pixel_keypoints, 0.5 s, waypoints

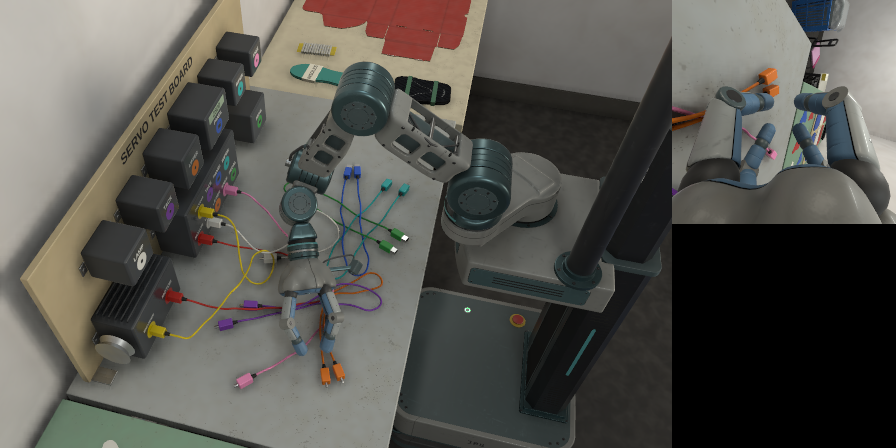R -42 224 1192, 12 98 -14, -64 -3 -77, 44, tips 0 -31 157, 31 0 158, 0 31 157, -31 0 157. Base. Camera 1932, 1 -65 -76

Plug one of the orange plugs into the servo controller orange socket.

R475602508493694508472700511t500500500i500500501m500500500r500500500 B500500499
